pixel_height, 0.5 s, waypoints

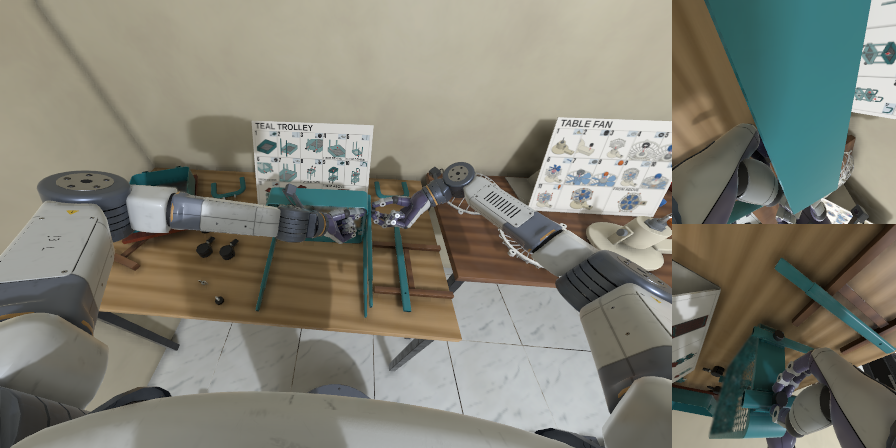R 114 458 448, -100 0 6, -2 96 -27, 14, tips 15 31 124, 24 59 126, 7 62 125, -10 42 57, -22 42 51. L 69 462 435, 92 -3 40, 7 -97 -23, 0, tips 16 -38 124, 16 -52 126, 6 -44 65, -10 -42 57, -22 -41 52. Base. Head 5 49. Camera 618, 0 76 65, 100 0 0

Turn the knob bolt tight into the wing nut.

R375209160429500504486t502509498i499495498m499494498r499501499l500500500 L359213156500500500500t500492497i501507497m500500500r500500500l500500500 B500501500 E500500
